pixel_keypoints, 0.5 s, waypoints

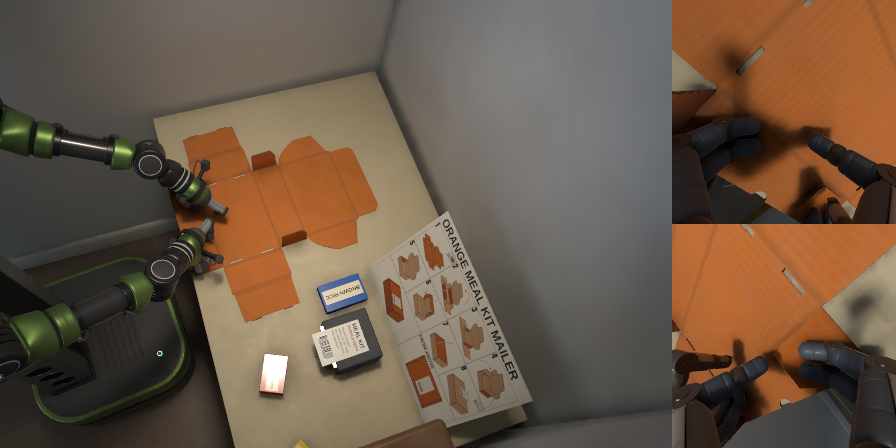R -318 56 1371, 15 3 99, -29 96 2, 28, tips 0 -23 129, 12 22 130, -12 21 130. L -333 -38 1423, 11 37 92, 90 36 -25, 45, tips 0 31 129, 12 -31 130, -12 -30 130. Base. Camera 2106, 10 -39 -91

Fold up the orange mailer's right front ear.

R356535469379516472372552471t500494500i500506500m500511502 L354438477384476477360463480t500500500i500500501m500494505 B500500500
